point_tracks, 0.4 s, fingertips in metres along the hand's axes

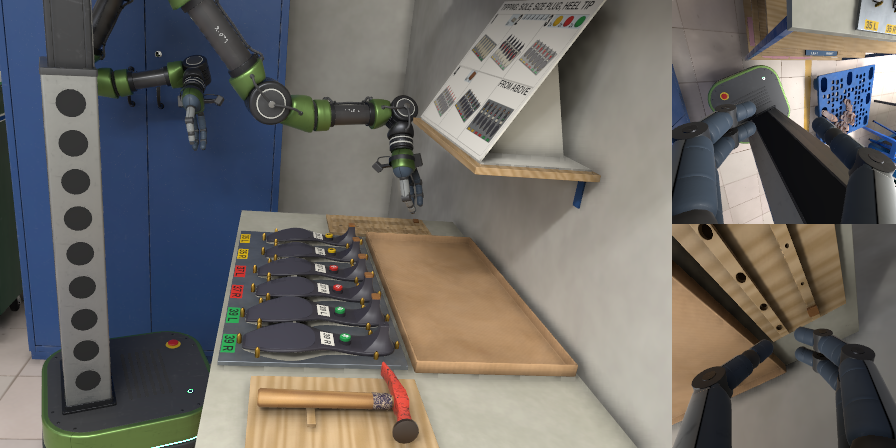R 202 -51 1506, 27 89 37, 32 -44 84, 22, tips 0 -20 145, 12 19 147, -12 19 147. L -391 -229 1618, 7 100 -6, -1 -6 -100, 58, tips 0 39 146, 12 -37 147, -12 -37 147. Base. Camera 1321, 9 -94 -33
0: (402.4, 160.1, 1.461)
1: (411.1, 206.5, 1.488)
2: (414.4, 199.9, 1.523)
3 thumb: (0.000, -0.020, 0.145)
4 index: (0.012, 0.019, 0.147)
5 middle: (-0.012, 0.019, 0.147)
10: (192.2, 98.5, 1.626)
11: (191.1, 137.8, 1.579)
12: (198.1, 143.6, 1.657)
13 thumb: (0.000, 0.039, 0.146)
14 index: (0.012, -0.037, 0.147)
15 middle: (-0.012, -0.037, 0.147)
base: (0.000, 0.000, 0.000)

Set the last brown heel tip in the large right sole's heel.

0: (407.6, 169.5, 1.521)
1: (416.0, 213.9, 1.549)
2: (419.2, 207.2, 1.583)
3 thumb: (0.000, -0.021, 0.145)
4 index: (0.012, 0.020, 0.147)
10: (192.3, 98.5, 1.626)
11: (191.2, 137.8, 1.579)
12: (198.1, 143.6, 1.657)
14 index: (0.012, -0.038, 0.147)
